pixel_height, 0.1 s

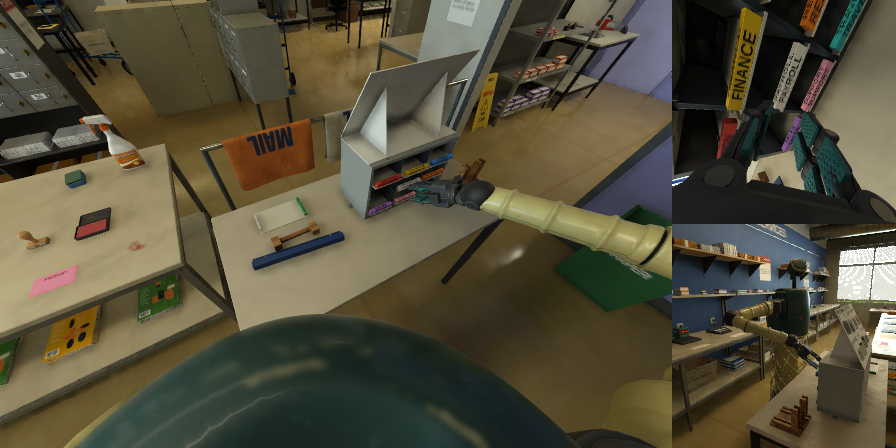R 307 602 636, -47 57 67, 33 82 -47, 38. Base. Head 8 51. Camera 766, 0 78 62, 100 0 0

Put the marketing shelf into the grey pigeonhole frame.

R406197165492484494500 B500500500 E501500
